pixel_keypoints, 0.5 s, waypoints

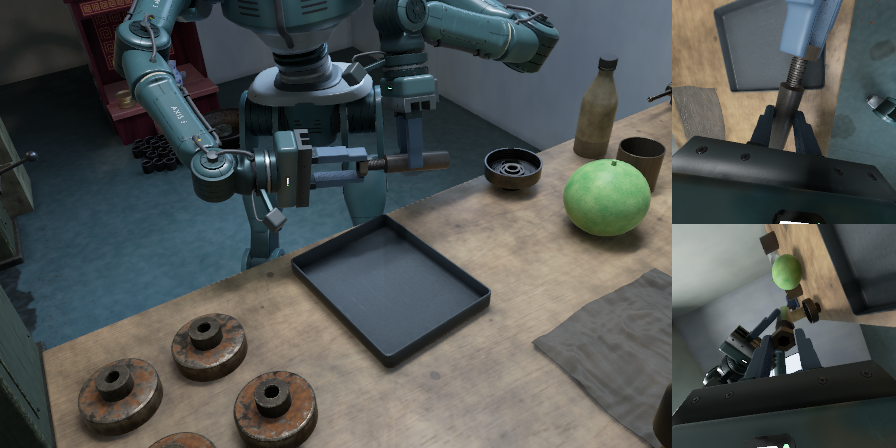R 31 -87 854, 98 -9 19, -8 70 71, 32. L 114 -99 869, 11 96 26, -22 -23 95, 27. Camera 1445, -8 -79 -60

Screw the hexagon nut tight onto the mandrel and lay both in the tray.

R440420500521385493518435506 L568278500571398485576401515
